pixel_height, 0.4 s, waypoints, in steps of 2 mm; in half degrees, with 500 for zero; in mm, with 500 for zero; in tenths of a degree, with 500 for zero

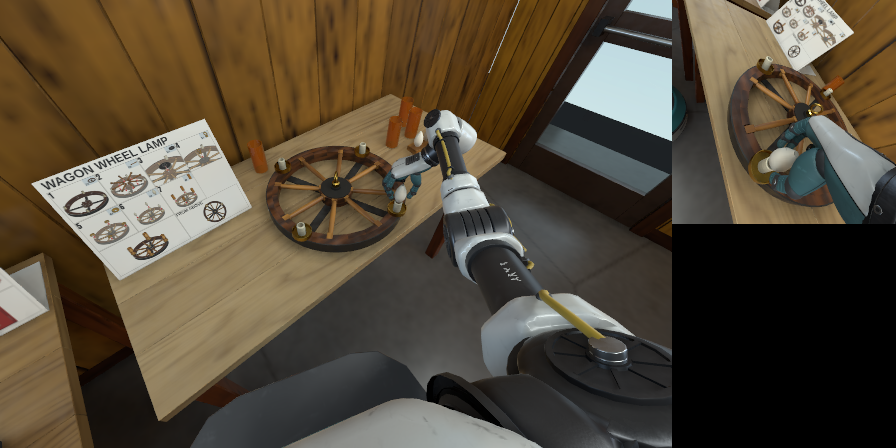R 193 590 581, 2 100 -3, -99 2 16, 37, tips 14 20 124, 24 73 126, 6 73 125, -10 40 66, -22 39 59. Base. Camera 1503, 0 78 62, 100 0 0

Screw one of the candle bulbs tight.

R399193457500484500499t500500500i500500500m500500500r500500499l501500500 B500500500
